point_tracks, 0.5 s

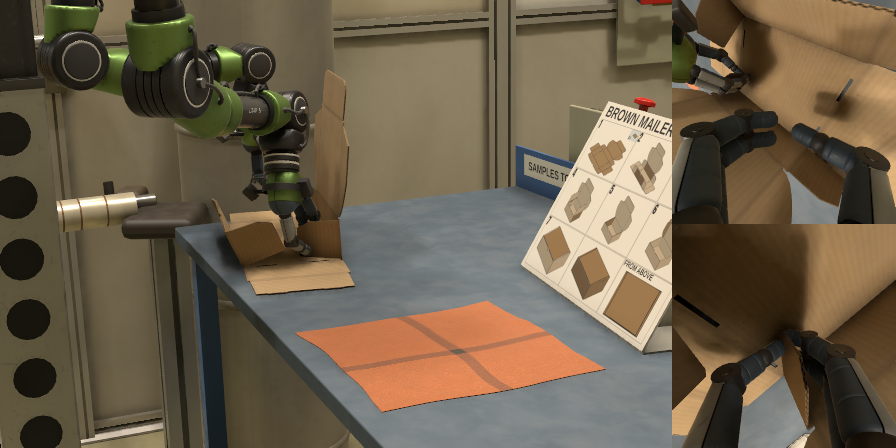R -51 39 1938, 29 83 48, 33 -56 76, 0, tips 0 -6 144, 12 8 146, -12 8 146. L -118 -72 2089, 29 90 -34, -32 42 85, 13, tips 0 16 130, 12 -14 130, -12 -14 131. Base. Camera 536, -4 -97 -25
0: (284.4, 186.7, 1.880)
1: (303.8, 248.7, 1.930)
2: (307.8, 242.1, 1.946)
3: (0.000, -0.006, 0.144)
4: (0.012, 0.008, 0.146)
5: (-0.012, 0.008, 0.146)
10: (254.7, 128.5, 2.130)
11: (269.5, 188.4, 2.103)
12: (274.4, 180.3, 2.075)
13: (0.000, 0.016, 0.130)
14: (0.012, -0.014, 0.130)
15: (-0.012, -0.014, 0.131)
base: (0.000, 0.000, 0.000)

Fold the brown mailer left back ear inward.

0: (285.0, 189.8, 1.881)
1: (303.8, 251.8, 1.931)
2: (307.8, 245.2, 1.947)
3: (0.000, 0.003, 0.141)
4: (0.012, -0.008, 0.138)
5: (-0.012, -0.009, 0.138)
10: (262.6, 122.2, 2.165)
11: (273.5, 181.0, 2.134)
12: (276.5, 173.0, 2.105)
14: (0.012, -0.015, 0.130)
15: (-0.012, -0.015, 0.131)
